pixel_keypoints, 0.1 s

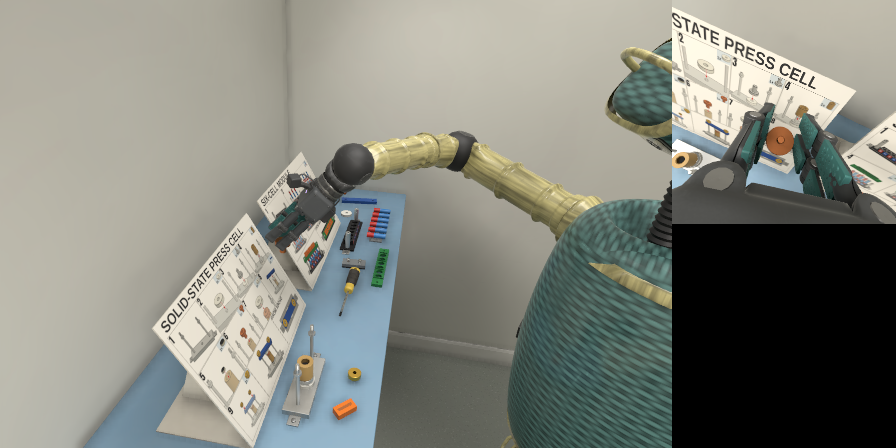R -125 22 950, -70 63 34, 1 -47 88, 35. Base. Camera 737, 3 -88 -47

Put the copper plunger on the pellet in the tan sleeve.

R496487464457547471460530466 B500500500
